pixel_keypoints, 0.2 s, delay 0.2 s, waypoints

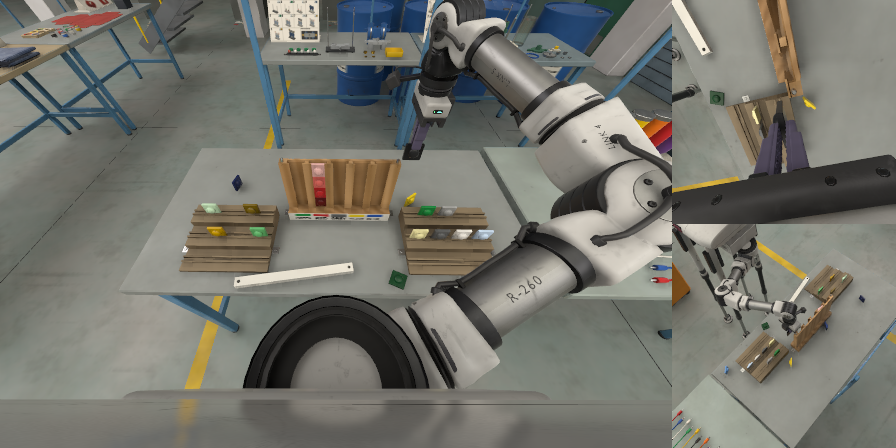R 199 -201 554, 0 58 81, 2 -81 58, 7. Base. Head 0 54. Camera 645, 0 -58 -81

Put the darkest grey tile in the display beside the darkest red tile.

R524295526520374526520368517 B500500500 E503499
